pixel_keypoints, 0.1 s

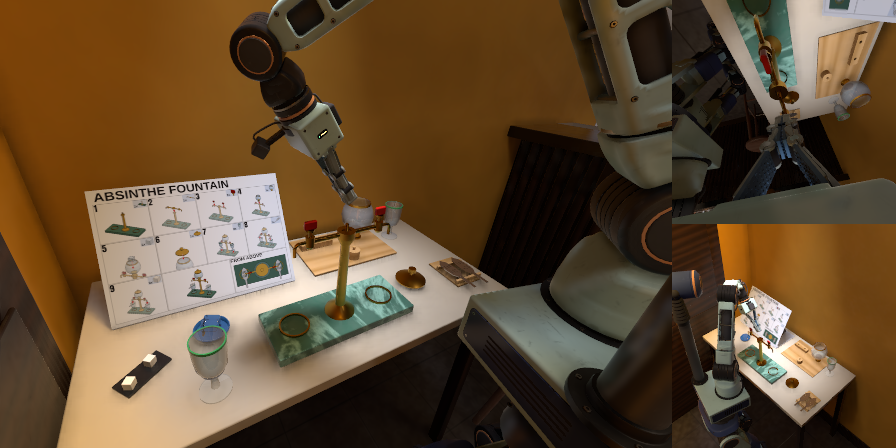R 21 -58 582, 43 62 66, -52 -43 74, 0. Base. Camera 535, 6 -89 -46

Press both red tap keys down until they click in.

R484401528528453525520447531
